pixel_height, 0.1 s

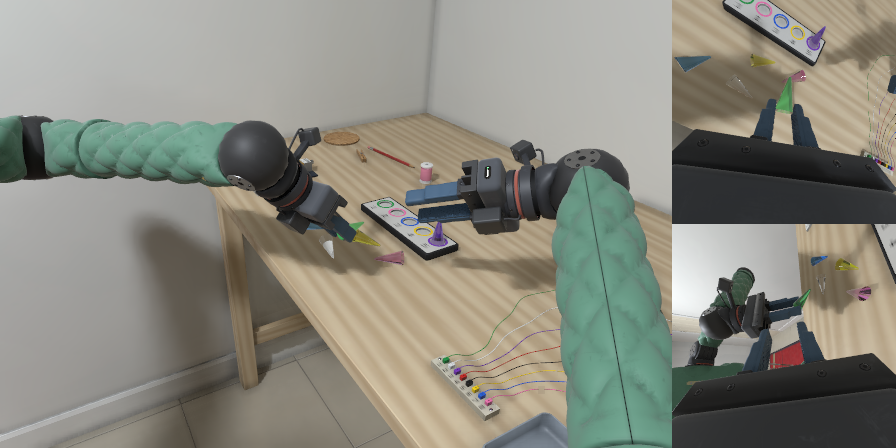R 117 324 629, -86 33 39, 48 78 40, 37. L 5 395 687, 53 75 39, 69 -12 -71, 23. Camera 482, 0 49 87, 100 0 0

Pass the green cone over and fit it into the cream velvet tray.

R420189167497497504500 L344217105505513488477
